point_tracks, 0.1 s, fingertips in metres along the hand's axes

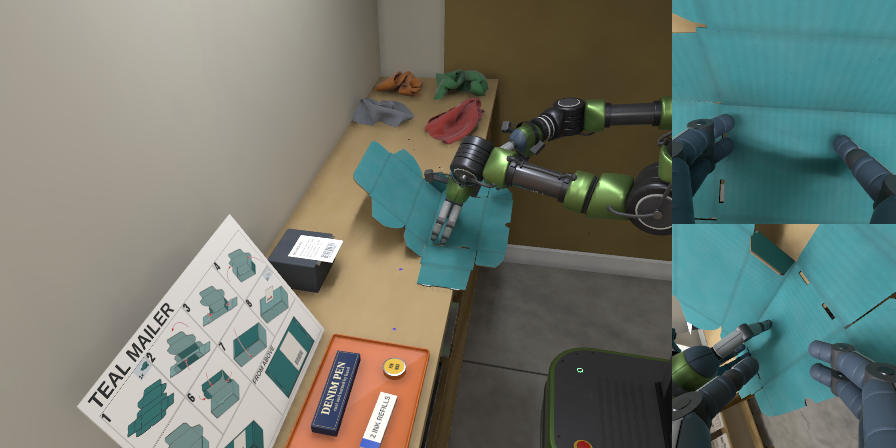R 380 -113 1368, -62 74 23, 61 28 74, 45, tips 0 -32 146, 12 30 146, -12 31 146. L 256 0 1335, -20 75 63, 34 -54 77, 89, tips 0 54 145, 12 -52 147, -12 -52 146. Base. Camera 1674, -10 -81 -58
0: (526.7, 137.6, 1.339)
1: (486.2, 171.5, 1.344)
2: (497.2, 180.7, 1.391)
3 thumb: (0.000, -0.032, 0.146)
4 index: (0.012, 0.030, 0.146)
5 middle: (-0.012, 0.031, 0.146)
10: (460.5, 182.3, 1.260)
11: (447.7, 210.7, 1.377)
12: (438.6, 235.7, 1.294)
13 thumb: (0.000, 0.054, 0.145)
14 index: (0.012, -0.052, 0.147)
15 middle: (-0.012, -0.052, 0.146)
base: (0.000, 0.000, 0.000)

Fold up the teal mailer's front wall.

0: (538.4, 141.4, 1.330)
1: (496.7, 175.8, 1.345)
2: (511.0, 185.9, 1.385)
10: (461.4, 186.2, 1.266)
11: (449.3, 214.4, 1.384)
12: (439.7, 240.1, 1.297)
13 thumb: (0.000, 0.058, 0.145)
14 index: (0.012, -0.053, 0.147)
15 middle: (-0.012, -0.052, 0.148)
